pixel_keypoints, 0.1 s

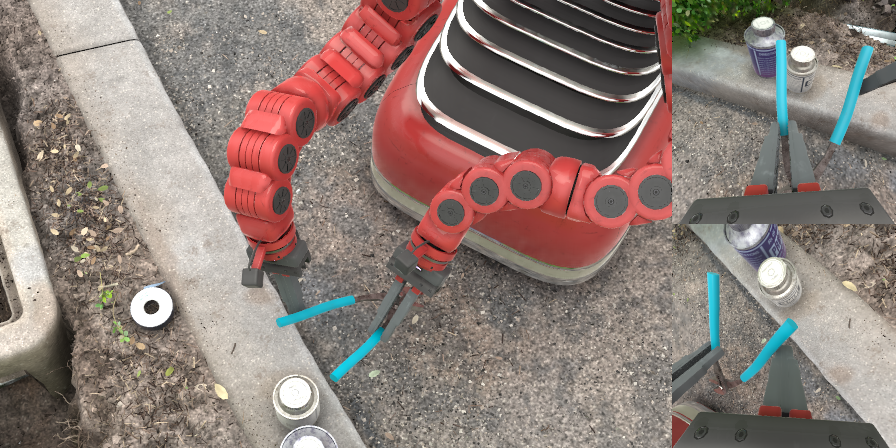R -58 130 1653, 21 73 65, -89 -13 43, 0. L 68 158 1648, -44 79 42, -80 -56 22, 10. Camera 1742, -2 -43 -90

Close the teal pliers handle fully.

R458575489482660489470657489 L582563500539649499549661500
